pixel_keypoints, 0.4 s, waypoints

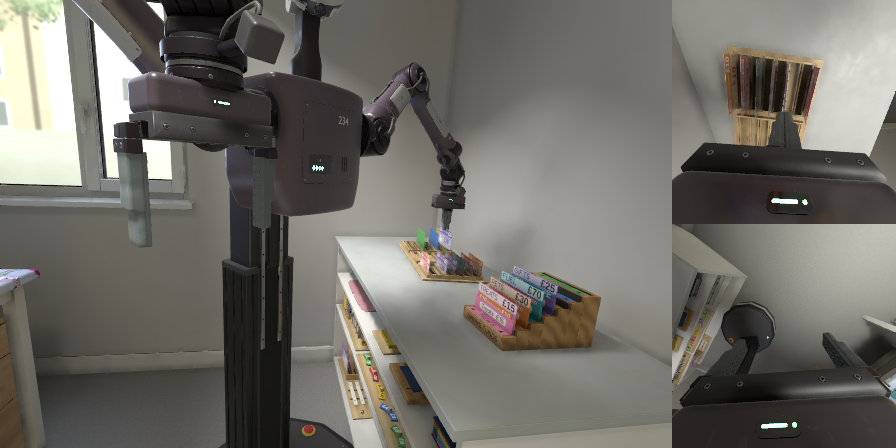R -120 -1 313, -5 98 19, -64 12 -76, 110. L 415 11 1247, -4 98 20, -100 -4 -3, 0. Base. Camera 1198, 4 -98 -19

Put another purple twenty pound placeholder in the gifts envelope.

R369297498429486498298511498 L635450370627503372633503373 B500500500
